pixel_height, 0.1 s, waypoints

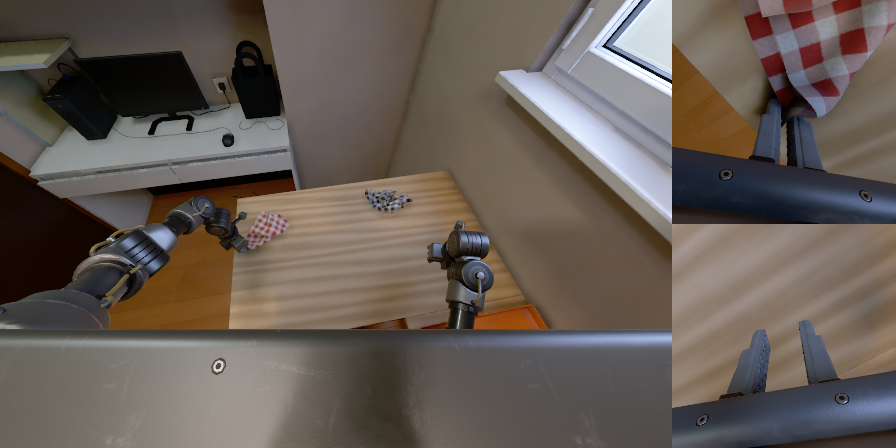R 341 711 297, 5 98 20, 99 -1 -16, 29. L -384 831 396, 0 100 0, 80 0 -60, 7. Base. Head 0 58. Camera 844, 0 85 53, 100 0 0

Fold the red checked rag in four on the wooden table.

R435260133500500500500 L241248013500500500497 B500500500 E497500
